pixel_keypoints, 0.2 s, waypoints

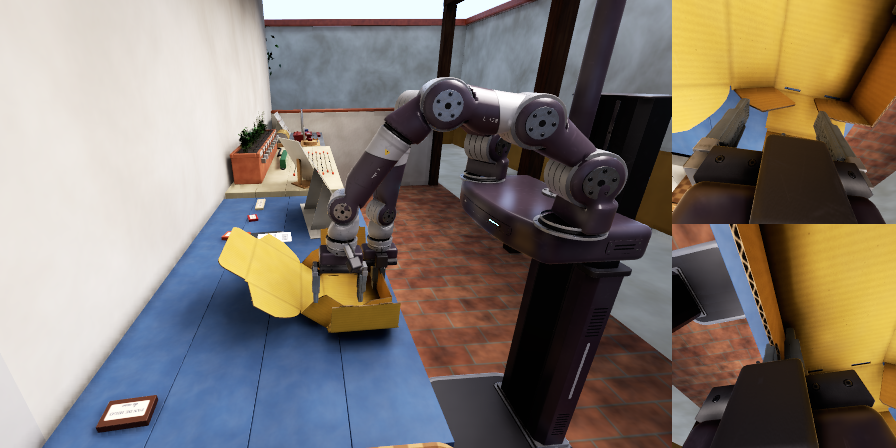R 121 174 983, 0 92 38, -100 3 -7, 8. L 5 168 797, -5 92 38, 99 1 11, 94. Base. Camera 1344, -1 -92 -39

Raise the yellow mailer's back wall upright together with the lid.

R542534502543589502536590502 L508537501530603501482606502 B500500500
